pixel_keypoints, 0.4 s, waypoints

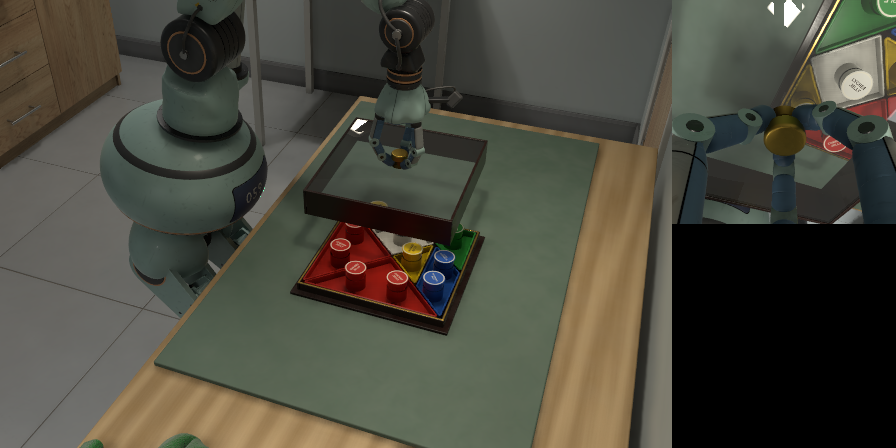R 115 -118 1367, 0 80 60, -44 54 -72, 16, tips 0 -16 144, 13 8 145, -14 8 145. Base. Camera 857, 0 -81 -59

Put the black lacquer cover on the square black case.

R563367435562455434557464441t500521487i472484479m528483479
